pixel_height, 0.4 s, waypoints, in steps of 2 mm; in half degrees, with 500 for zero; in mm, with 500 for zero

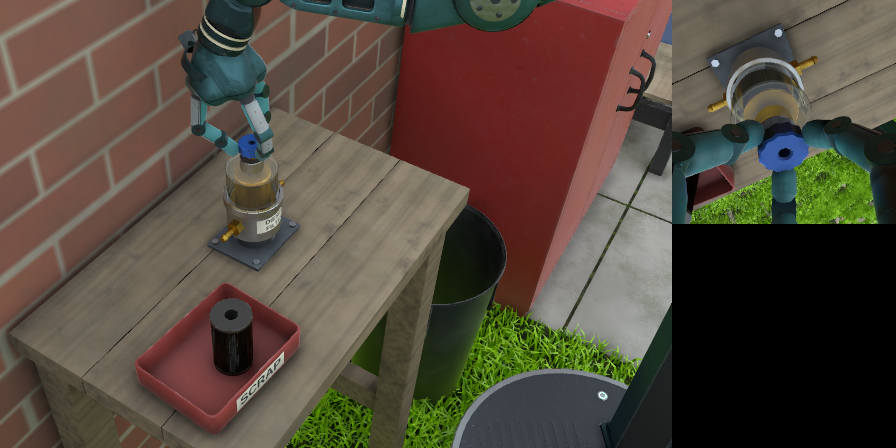R -78 679 849, 25 97 2, 96 -26 10, 32, tips 0 -25 152, 20 12 152, -21 12 152. Camera 1676, 3 70 72, 100 -5 0

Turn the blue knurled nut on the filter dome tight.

R250140499501447499506t500496500i503502500m497502500
